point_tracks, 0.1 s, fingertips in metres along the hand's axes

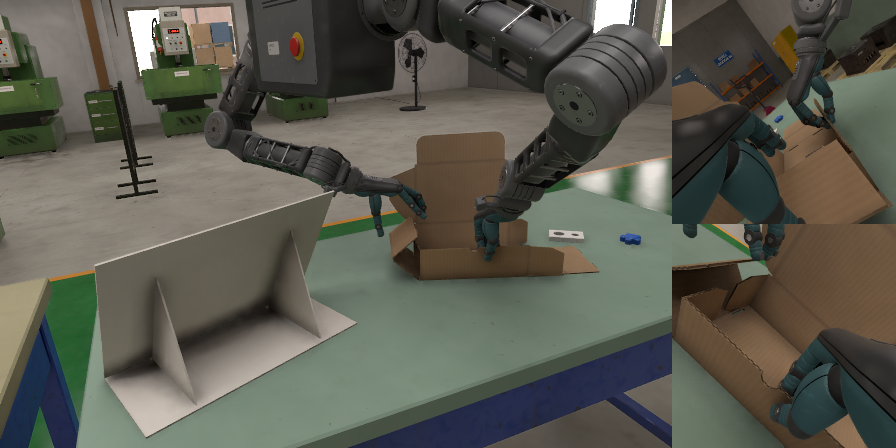R 332 68 1089, 7 93 35, -16 -33 93, 0, tips 16 40 123, 20 52 125, 5 50 123, -12 48 122. L 151 -5 1148, 45 83 32, -89 42 18, 91, tips 15 7 124, 22 -99 126, 4 -100 126, -13 -99 124. Base. Camera 521, -7 -94 -35
0: (487.5, 202.1, 1.047)
1: (487.7, 255.5, 1.080)
2: (483.7, 252.0, 1.098)
3 thumb: (0.016, 0.040, 0.123)
4 index: (0.020, 0.052, 0.125)
5 middle: (0.005, 0.050, 0.123)
6 ring: (-0.012, 0.048, 0.122)
10: (378.2, 176.5, 1.110)
11: (378.5, 230.9, 1.158)
12: (422.3, 211.0, 1.138)
13 thumb: (0.015, 0.007, 0.124)
14 index: (0.022, -0.099, 0.126)
15 middle: (0.004, -0.100, 0.126)
16 ring: (-0.013, -0.099, 0.124)
base: (0.000, 0.000, 0.000)

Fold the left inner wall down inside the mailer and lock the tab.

0: (488.0, 205.9, 1.049)
1: (488.4, 259.3, 1.080)
2: (484.4, 255.8, 1.099)
3 thumb: (0.019, 0.069, 0.107)
4 index: (0.019, 0.031, 0.115)
5 middle: (0.005, 0.044, 0.120)
6 ring: (-0.012, 0.049, 0.122)
10: (369.7, 189.0, 1.135)
11: (378.9, 241.6, 1.181)
12: (419.8, 214.9, 1.152)
13 thumb: (0.015, 0.011, 0.123)
14 index: (0.022, -0.104, 0.124)
15 middle: (0.004, -0.104, 0.126)
16 ring: (-0.012, -0.105, 0.121)
